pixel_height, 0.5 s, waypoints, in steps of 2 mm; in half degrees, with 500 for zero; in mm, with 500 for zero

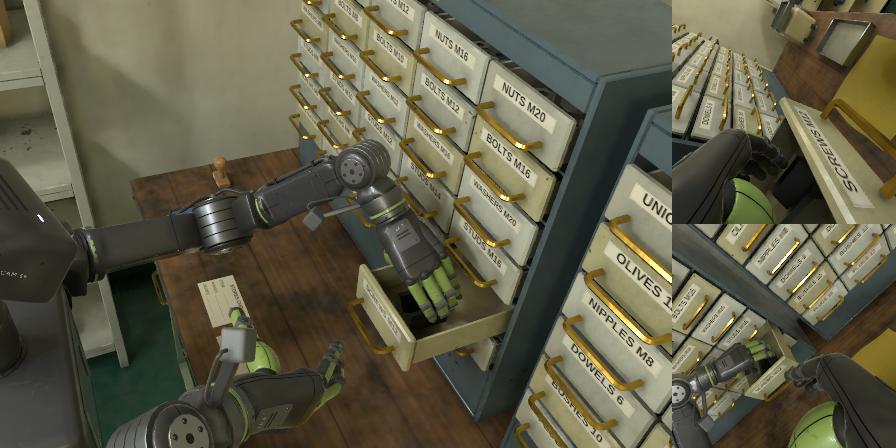R -21 540 439, -7 26 96, 91 42 -5, 96, tips 15 -12 123, 21 106 124, 4 106 125, -13 107 122, -28 104 102. L 174 700 656, 40 91 6, -35 9 93, 68, tips 15 -5 124, 21 -88 126, 4 -88 126, -12 -89 122, -28 -89 109. Camera 1833, 4 65 76, 100 -6 0

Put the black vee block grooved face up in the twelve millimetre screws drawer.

R286335646500500500500 L395260606500500499524t500512500i500487500m500487500r500488500l500489495
